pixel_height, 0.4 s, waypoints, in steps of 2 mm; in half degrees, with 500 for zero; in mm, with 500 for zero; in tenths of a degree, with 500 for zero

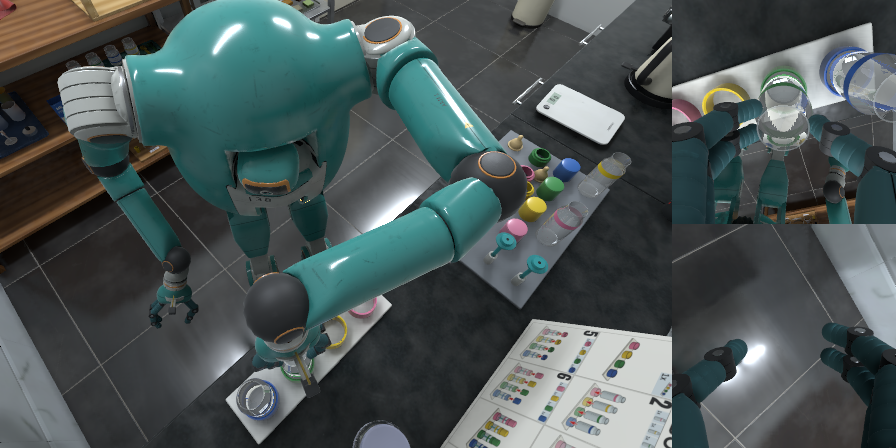R -457 1071 294, -24 86 -45, -92 -34 -17, 61, tips 0 -39 145, 12 39 146, -12 39 146. L -51 605 113, 0 100 -1, -91 -1 -42, 37, tips 0 28 146, 12 -26 147, -12 -26 147. Base. Camera 1536, 3 86 51, 100 -3 0

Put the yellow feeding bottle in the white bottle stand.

R173319233500500500499t500500500i500500500m500500500 L301343480500499500513t500506500i500493500m500494500 B500500500
